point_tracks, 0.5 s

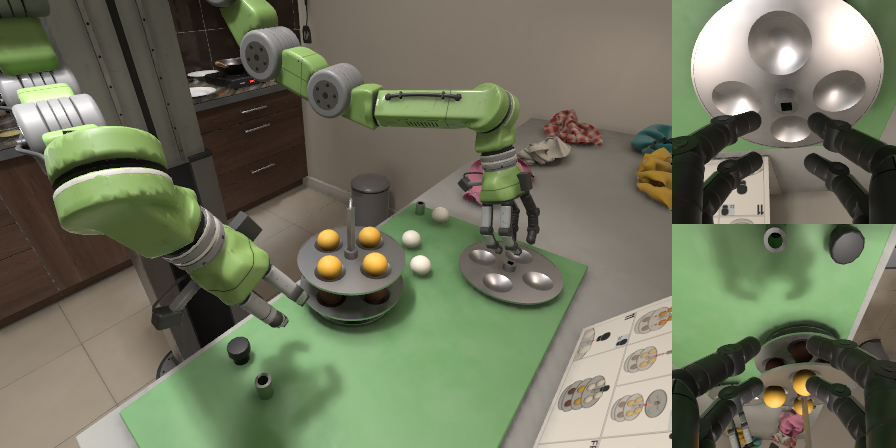R -80 98 472, 37 52 77, -72 -36 59, 34, tips 19 -25 147, 18 25 147, -18 25 147, -18 -26 147. L 342 35 681, 29 93 23, 78 -37 51, 35, tips 19 25 147, 18 -26 147, -18 -25 147, -18 25 146. Base. Camera 503, -3 -84 -55
0: (218.9, 256.7, 0.379)
1: (288.3, 306.8, 0.456)
2: (262.9, 287.1, 0.488)
3: (0.019, -0.025, 0.147)
4: (0.018, 0.025, 0.147)
5: (-0.018, 0.025, 0.147)
6: (-0.018, -0.026, 0.147)
10: (501.8, 181.2, 0.653)
11: (520.4, 235.5, 0.695)
12: (505.5, 246.7, 0.666)
13: (0.019, 0.025, 0.147)
14: (0.018, -0.026, 0.147)
15: (-0.018, -0.025, 0.147)
16: (-0.018, 0.025, 0.146)
base: (0.000, 0.000, 0.000)

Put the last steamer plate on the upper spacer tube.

0: (205.6, 318.9, 0.390)
1: (267.6, 368.7, 0.461)
2: (244.2, 345.2, 0.494)
3: (0.019, -0.025, 0.146)
4: (0.018, 0.025, 0.146)
10: (501.8, 181.2, 0.653)
11: (520.3, 235.4, 0.695)
12: (505.5, 246.6, 0.667)
